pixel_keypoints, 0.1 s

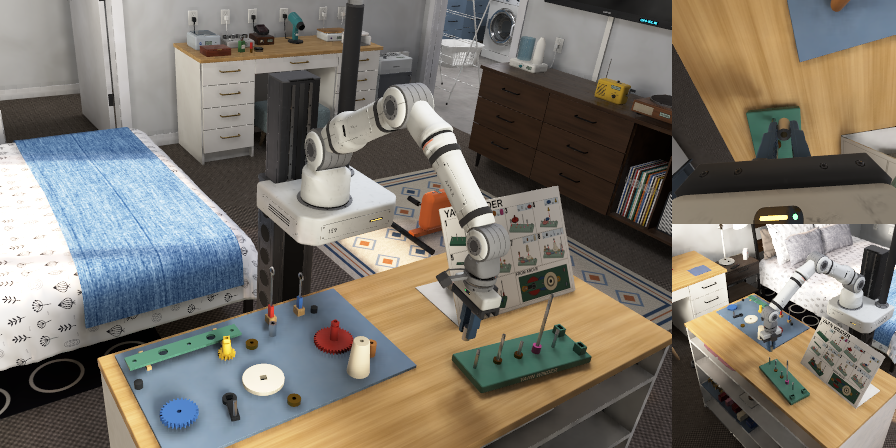R 292 234 1386, -8 88 47, -40 -46 79, 17. Base. Camera 1811, 8 -88 -47

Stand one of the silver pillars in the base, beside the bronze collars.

R651597495644668500638660490 B500500500
